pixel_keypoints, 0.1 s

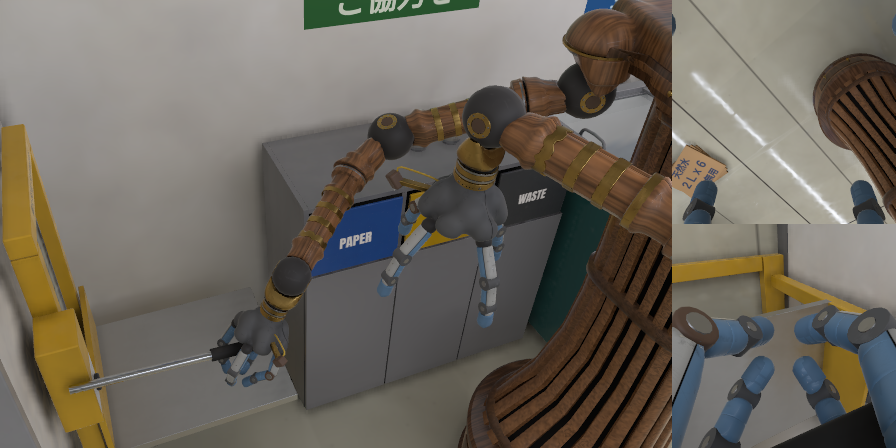R -221 337 1421, -46 81 37, -84 -53 13, 30, tips 0 -25 179, 25 0 179, 0 25 178, -25 0 179. L 171 72 1013, -13 76 64, -48 -61 63, 195, tips 0 110 179, 110 0 179, 0 -110 179, -110 0 179. Camera 1951, 3 -78 -62

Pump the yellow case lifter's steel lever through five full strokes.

R422638475413709478391688479t500500499i500500500m500500500r500500500 L623481500
